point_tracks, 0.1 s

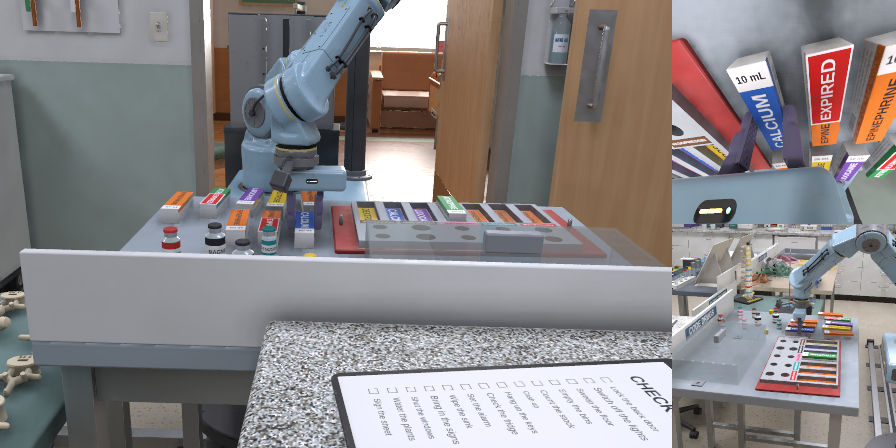R -64 -5 1020, -3 96 29, -100 -2 -5, 29. Base. Camera 1189, 3 -95 -30
0: (295.2, 144.7, 0.985)
1: (310.0, 219.9, 1.021)
2: (278.9, 219.4, 1.019)
base: (0.000, 0.000, 0.000)

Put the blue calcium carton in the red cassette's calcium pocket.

0: (295.6, 142.4, 0.984)
1: (309.4, 217.8, 1.020)
2: (280.2, 217.3, 1.018)
